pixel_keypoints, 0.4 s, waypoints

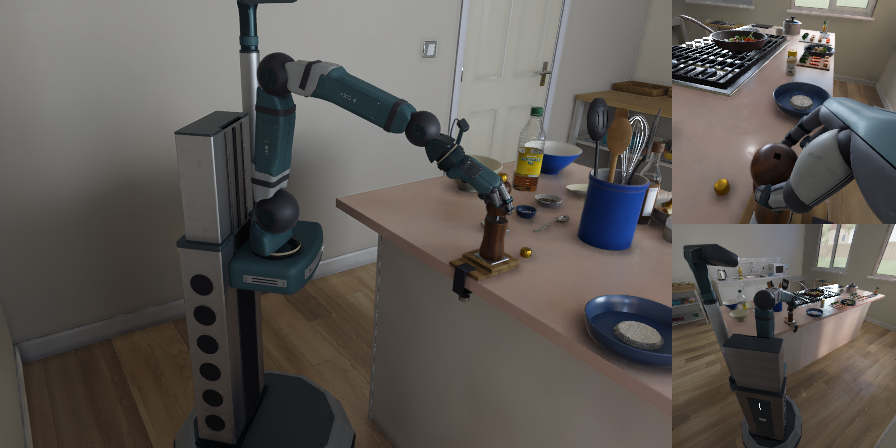R 354 -41 1170, 51 63 59, 47 37 -80, 30, tips 15 15 124, 16 77 125, 7 45 63. Base. Camera 578, 2 -91 -41

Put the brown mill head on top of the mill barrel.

R639422504653474499665481509t501514498i501486498m500500500 B500500500
